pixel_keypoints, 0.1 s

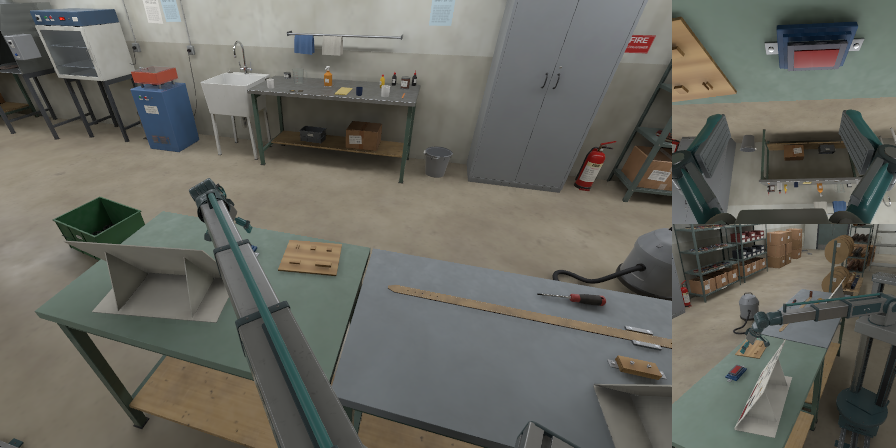R -352 14 1173, 13 45 88, -96 -16 22, 96. Base. Camera 1716, 0 -81 -58

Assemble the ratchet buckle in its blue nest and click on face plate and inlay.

done
